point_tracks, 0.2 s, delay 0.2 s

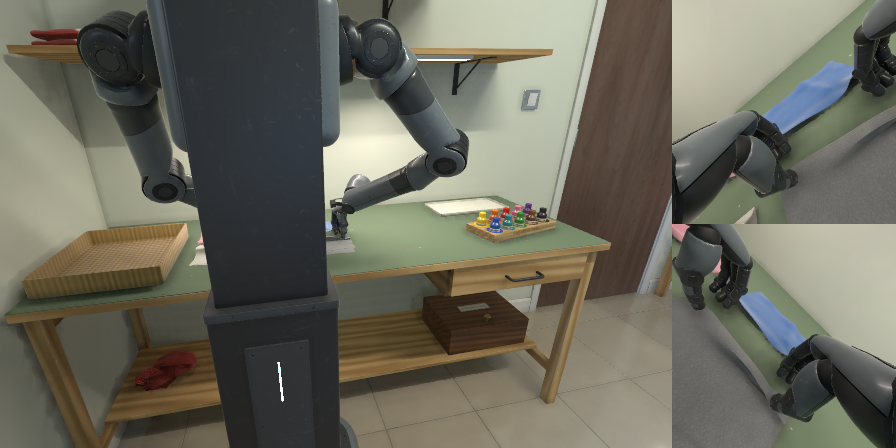R 16 32 1221, 1 93 37, -40 -33 85, 25, tips 17 26 123, 25 68 124, 6 68 124, -14 68 121. L -161 42 1205, 3 93 37, 15 36 -92, 25, tips 17 -26 124, 25 -68 124, 6 -68 124, -14 -68 121. Base. Camera 489, -2 -93 -36
0: (339.2, 200.6, 1.176)
1: (342.0, 233.8, 1.201)
2: (337.0, 229.5, 1.240)
3: (0.017, 0.026, 0.123)
4: (0.025, 0.068, 0.124)
5: (0.006, 0.068, 0.124)
6: (-0.014, 0.068, 0.121)
10: (288.0, 203.3, 1.161)
11: (291.1, 237.1, 1.185)
12: (290.7, 232.2, 1.226)
13: (0.017, -0.026, 0.124)
14: (0.025, -0.068, 0.124)
15: (0.006, -0.068, 0.124)
16: (-0.014, -0.068, 0.121)
base: (0.000, 0.000, 0.000)

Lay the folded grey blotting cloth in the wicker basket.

0: (339.4, 201.2, 1.177)
1: (342.2, 234.5, 1.202)
2: (337.1, 230.0, 1.241)
3: (0.017, 0.026, 0.124)
6: (-0.015, 0.069, 0.121)
10: (288.1, 204.0, 1.162)
11: (291.2, 237.8, 1.185)
12: (290.8, 232.8, 1.227)
14: (0.026, -0.068, 0.124)
15: (0.006, -0.069, 0.124)
16: (-0.015, -0.069, 0.121)
